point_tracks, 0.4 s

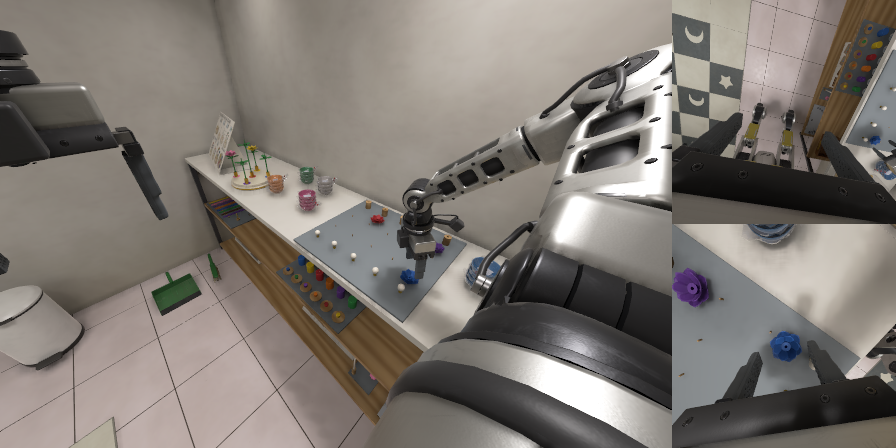R 211 108 602, 14 81 57, 4 57 -82, 63. L -247 5 222, 0 82 57, 71 -41 58, 110. Base. Head -45 35. Camera 502, 0 -82 -57
0: (416.4, 227.5, 0.534)
1: (408.5, 252.6, 0.636)
2: (418.7, 275.0, 0.568)
10: (-27.1, 86.7, 0.153)
11: (161.2, 204.8, 0.259)
12: (-21.9, 261.5, 0.184)
base: (0.000, 0.000, 0.000)
head: (-0.785, 0.609)

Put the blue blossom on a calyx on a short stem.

0: (415.9, 228.5, 0.536)
1: (408.1, 253.3, 0.639)
2: (418.2, 275.7, 0.570)
10: (-26.6, 86.8, 0.153)
11: (161.3, 204.8, 0.260)
12: (-21.6, 261.5, 0.184)
